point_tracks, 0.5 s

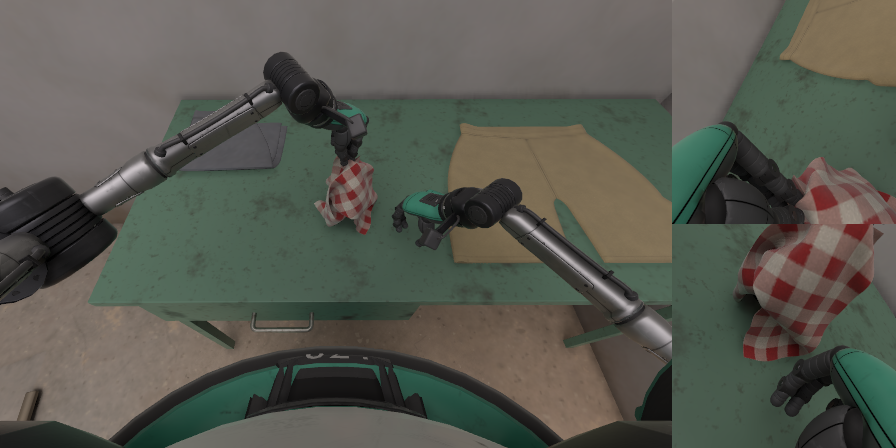R 162 20 634, 3 57 82, -59 -65 48, 36, tips 15 21 125, 24 72 126, 6 72 126, -10 40 66, -21 39 60. L 24 -135 587, 0 55 84, -69 61 -40, 0, tips 15 -37 126, 21 -50 126, 4 -51 126, -12 -47 122, -27 -49 109. Base. Head 0 56. Camera 1424, 0 -54 -84
0: (421.6, 196.5, 0.536)
1: (419.4, 241.1, 0.621)
2: (400.8, 223.9, 0.648)
3: (0.015, 0.021, 0.125)
4: (0.024, 0.072, 0.126)
5: (0.006, 0.072, 0.126)
6: (-0.010, 0.040, 0.066)
7: (-0.021, 0.039, 0.060)
10: (349.4, 102.5, 0.486)
11: (343.8, 158.5, 0.583)
12: (350.5, 153.3, 0.591)
13: (0.015, -0.037, 0.126)
14: (0.021, -0.050, 0.126)
15: (0.004, -0.051, 0.126)
16: (-0.012, -0.047, 0.122)
17: (-0.027, -0.049, 0.109)
base: (0.000, 0.000, 0.000)
head: (0.000, 0.979)

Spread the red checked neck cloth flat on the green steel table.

0: (421.6, 196.5, 0.536)
1: (419.4, 241.2, 0.621)
2: (400.8, 223.9, 0.648)
5: (0.006, 0.073, 0.126)
6: (-0.010, 0.040, 0.065)
7: (-0.021, 0.039, 0.059)
10: (346.9, 96.5, 0.474)
11: (342.1, 154.4, 0.571)
12: (348.9, 149.0, 0.579)
13: (0.017, -0.062, 0.117)
14: (0.020, -0.041, 0.121)
15: (0.004, -0.044, 0.123)
head: (-0.002, 0.976)
